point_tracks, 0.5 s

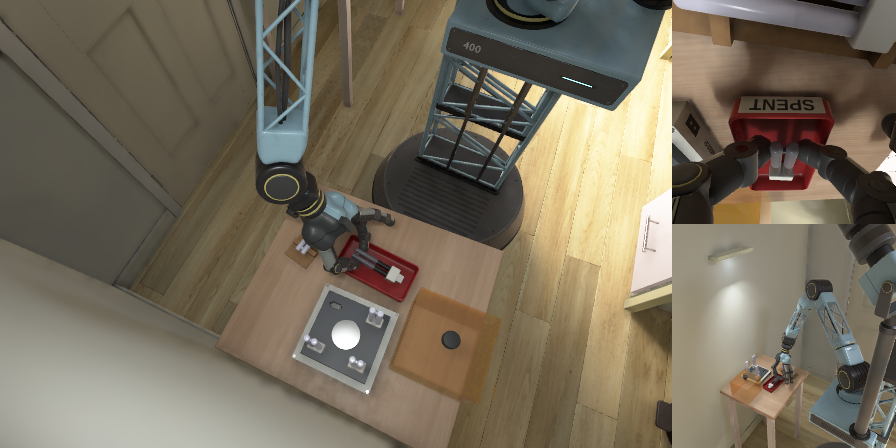R 45 63 788, 49 54 69, 50 -82 29, 19, tips 0 -22 175, 30 95 176, 0 20 177, -30 95 176. Camera 783, -6 -42 -91
0: (328.0, 222.1, 0.705)
1: (351.6, 259.8, 0.782)
2: (360.4, 244.5, 0.794)
3: (0.000, -0.022, 0.175)
4: (0.030, 0.095, 0.176)
5: (0.000, 0.020, 0.177)
6: (-0.030, 0.095, 0.176)

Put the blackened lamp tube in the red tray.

0: (327.9, 222.1, 0.706)
1: (351.2, 260.4, 0.782)
2: (360.6, 243.9, 0.794)
3: (0.000, -0.024, 0.175)
5: (0.000, 0.021, 0.177)
